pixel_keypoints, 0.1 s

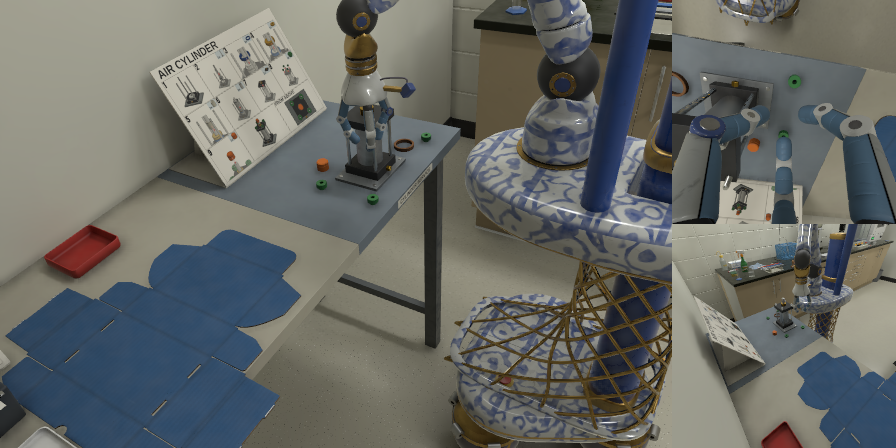R 65 -174 1210, 11 78 61, -80 44 -42, 35, tips 0 -25 147, 22 12 146, -22 13 147. Base. Camera 1580, -10 -78 -61

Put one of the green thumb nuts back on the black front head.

R528330519544400518521416517t500501500i500500500m500500500 B500500500
